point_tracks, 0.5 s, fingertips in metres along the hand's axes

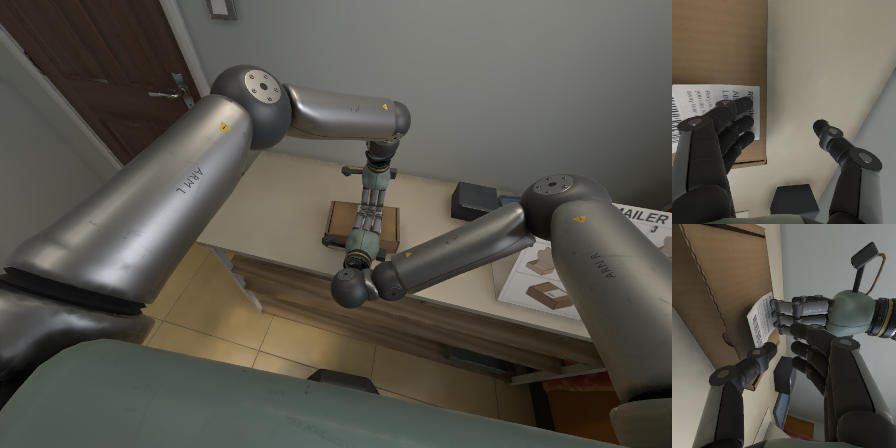R 91 0 660, 27 -53 80, 5 -82 -57, 15, tips 0 -17 145, 23 15 147, 0 16 147, -23 16 147. L 115 -92 771, 3 43 90, 14 -90 42, 70, tips 0 44 145, 23 -43 147, 0 -43 147, -23 -43 147. Base. Head 10 52. Camera 1445, 0 -61 -79
0: (360.1, 250.6, 0.564)
1: (367.6, 228.2, 0.670)
2: (369.3, 217.6, 0.650)
3 thumb: (0.000, -0.017, 0.145)
4 index: (0.023, 0.015, 0.147)
5 middle: (0.000, 0.016, 0.147)
6 ring: (-0.023, 0.016, 0.147)
10: (375.8, 170.3, 0.663)
11: (372.3, 182.3, 0.790)
12: (370.1, 206.1, 0.752)
13 thumb: (0.000, 0.044, 0.145)
14 index: (0.023, -0.043, 0.147)
15 middle: (0.000, -0.043, 0.147)
16 ring: (-0.023, -0.043, 0.147)
base: (0.000, 0.000, 0.000)
head: (0.173, 0.909)

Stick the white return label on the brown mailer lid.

0: (359.9, 250.8, 0.563)
1: (367.5, 228.5, 0.669)
2: (369.2, 217.8, 0.649)
4 index: (0.023, 0.016, 0.147)
6 ring: (-0.023, 0.015, 0.147)
10: (375.3, 173.2, 0.669)
11: (372.0, 183.7, 0.797)
12: (369.7, 208.4, 0.759)
13 thumb: (0.000, 0.045, 0.145)
14 index: (0.023, -0.045, 0.147)
15 middle: (0.000, -0.046, 0.147)
16 ring: (-0.023, -0.045, 0.147)
head: (0.171, 0.911)
